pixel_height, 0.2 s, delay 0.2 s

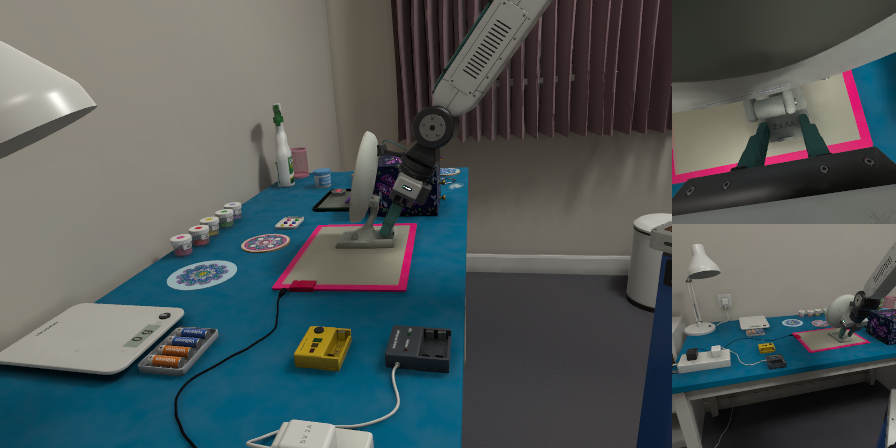R 76 322 925, -46 88 11, 22 0 97, 42. Camera 364, -3 32 95, 100 9 0

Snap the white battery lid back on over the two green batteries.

R386225041500500498500
